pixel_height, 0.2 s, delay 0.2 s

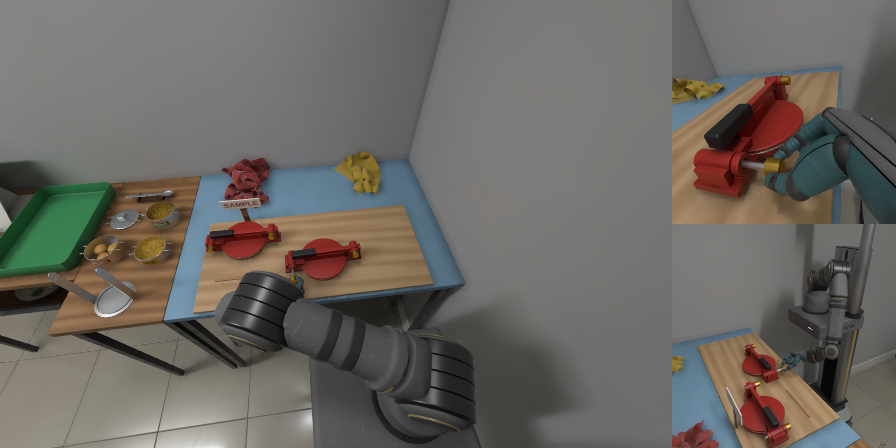R -125 731 365, -8 57 82, 100 0 9, 3, tips 9 26 104, 13 50 105, 5 34 54. Base. Camera 777, 0 79 62, 100 0 0

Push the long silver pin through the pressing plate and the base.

R292269046500500500497t504518494i503482493m500500500 B500500500
